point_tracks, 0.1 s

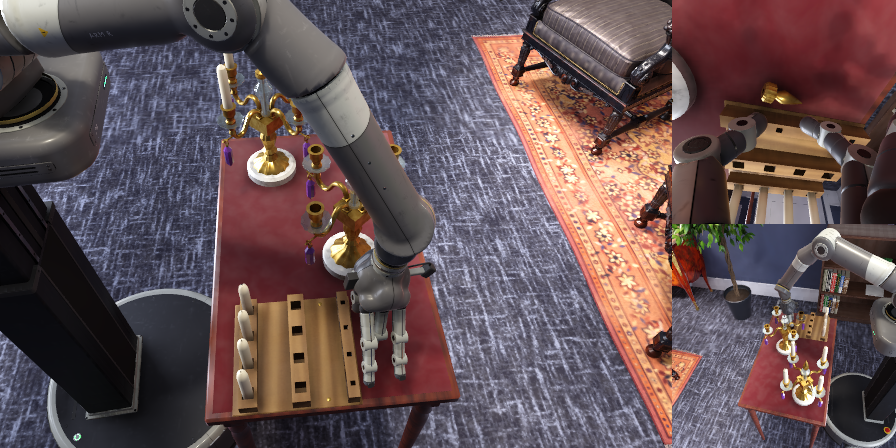R 53 181 960, -19 65 73, 25 75 -61, 37, tips 0 -32 176, 30 122 160, 0 29 178, -30 124 157. Base. Camera 917, 2 -63 -78
0: (378.2, 281.9, 0.872)
1: (358.3, 304.7, 0.978)
2: (366.9, 330.6, 0.943)
3: (0.000, -0.032, 0.176)
4: (0.030, 0.122, 0.160)
5: (0.000, 0.029, 0.178)
6: (-0.030, 0.124, 0.157)
base: (0.000, 0.000, 0.000)

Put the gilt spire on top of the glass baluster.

0: (376.7, 287.4, 0.887)
1: (357.2, 309.2, 0.993)
2: (365.6, 335.1, 0.958)
3: (0.000, -0.031, 0.176)
4: (0.030, 0.126, 0.156)
